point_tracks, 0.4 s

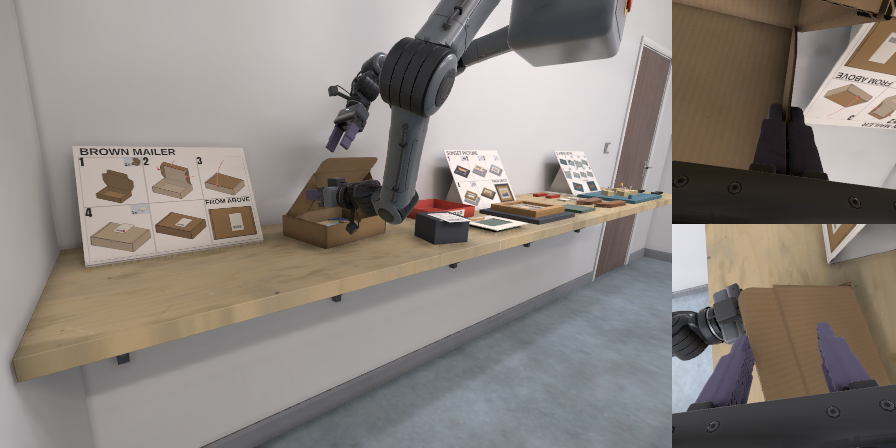R 6 -229 967, -42 88 -23, -58 -6 81, 60. L -67 -84 935, -72 -11 69, -70 17 -70, 6. Base. Camera 1179, 2 -97 -23
0: (353.7, 111.0, 0.995)
1: (345.5, 142.3, 0.935)
2: (329.2, 145.8, 1.000)
10: (342.6, 195.2, 0.852)
11: (307.8, 193.6, 0.925)
12: (314.8, 192.6, 0.944)
base: (0.000, 0.000, 0.000)

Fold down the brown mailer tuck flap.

0: (343.0, 116.9, 1.021)
1: (339.2, 147.6, 0.958)
2: (320.5, 151.0, 1.015)
10: (342.6, 195.8, 0.853)
11: (308.8, 195.0, 0.930)
12: (314.1, 194.2, 0.943)
